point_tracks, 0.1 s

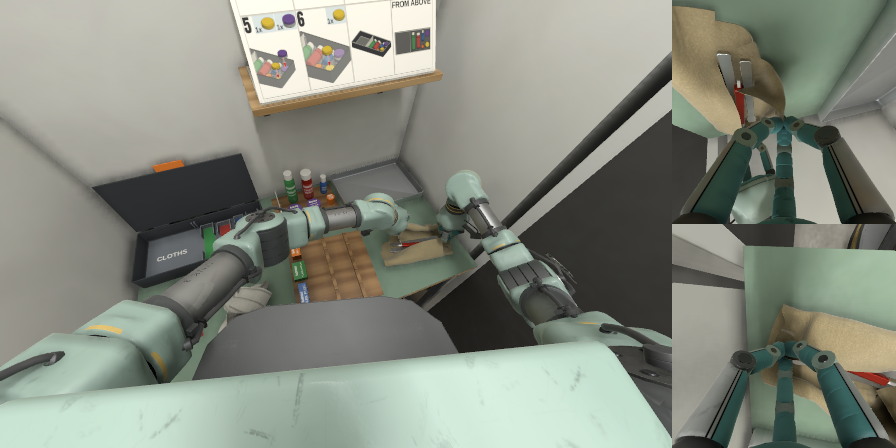R 379 45 802, 17 61 77, -98 3 20, 0, tips 0 -5 147, 6 3 148, -7 6 150. L 216 -3 782, 48 11 87, -71 -53 46, 0, tips 0 8 148, 6 -5 149, -3 -1 147. Base. Head -5 55. Camera 1531, 0 -57 -82
0: (452.9, 213.5, 0.709)
1: (448.5, 235.9, 0.800)
2: (442.3, 236.0, 0.804)
3: (0.000, -0.005, 0.147)
4: (0.006, 0.003, 0.148)
5: (-0.007, 0.006, 0.150)
10: (389.6, 217.4, 0.677)
11: (396.9, 220.6, 0.786)
12: (401.9, 223.8, 0.777)
13: (0.000, 0.008, 0.148)
14: (0.006, -0.005, 0.149)
15: (-0.003, -0.001, 0.147)
base: (0.000, 0.000, 0.000)
head: (-0.087, 0.959)

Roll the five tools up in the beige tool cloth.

0: (452.8, 213.5, 0.709)
1: (453.9, 235.8, 0.796)
2: (436.9, 236.1, 0.807)
3: (0.000, 0.020, 0.132)
4: (-0.023, -0.013, 0.123)
5: (0.026, -0.015, 0.122)
10: (391.2, 218.9, 0.668)
11: (394.0, 219.3, 0.785)
12: (408.0, 228.2, 0.760)
13: (0.000, -0.018, 0.132)
14: (-0.027, 0.016, 0.122)
15: (0.024, 0.013, 0.123)
base: (0.000, 0.000, 0.001)
